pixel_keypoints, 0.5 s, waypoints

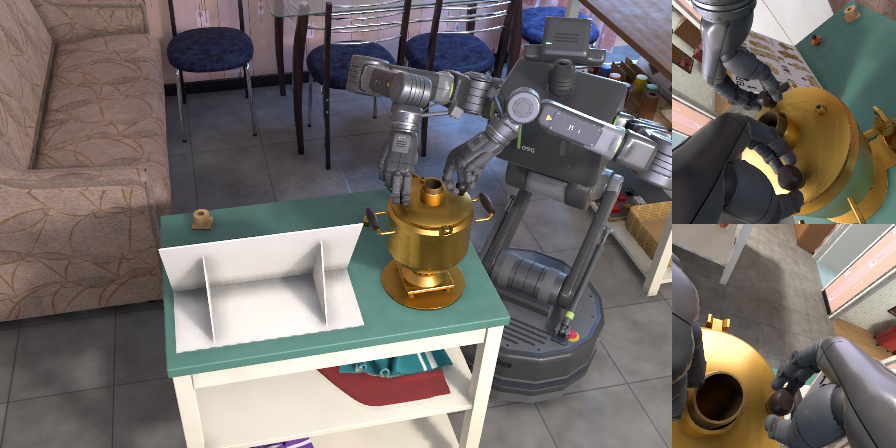R 146 -66 1634, 0 77 64, -25 62 -74, 24, tips 14 27 124, 24 65 125, 6 66 125, -10 43 56, -22 42 51. L 279 -85 1655, -1 77 64, 96 -16 21, 24, tips 15 -27 125, 24 -67 126, 6 -65 126, -10 -43 56, -22 -42 51. Base. Camera 1975, 0 -77 -63

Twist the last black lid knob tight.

R568385500555447498575461502t501501500i500501500m501500500r500498508l500497507 L630372500625432508622451491t500499500i499500500m500500500r500502509l500503508 B500500500
